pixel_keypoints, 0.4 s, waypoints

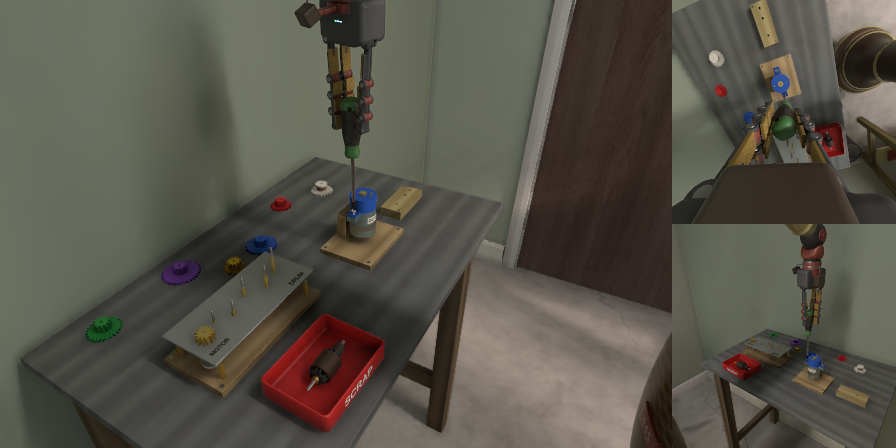R 28 -172 775, 3 84 55, 67 39 -63, 32. Camera 550, -3 -84 -55

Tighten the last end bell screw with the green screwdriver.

R513225500508341478520340522
